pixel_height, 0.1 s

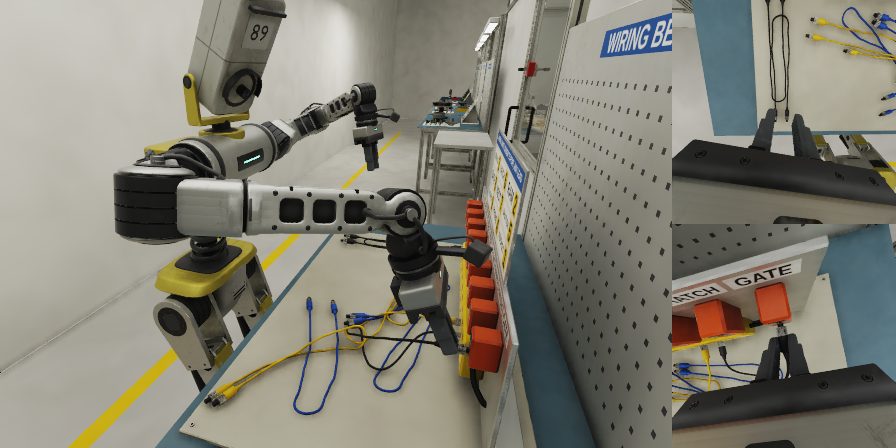R 164 360 433, 40 91 -12, -30 1 -95, 13. L 114 268 1120, 17 98 -10, -50 0 -87, 24. Base. Camera 530, 0 38 92, 100 0 0

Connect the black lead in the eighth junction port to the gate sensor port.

R457342170500500499487 L372165261500500500500 B500500500
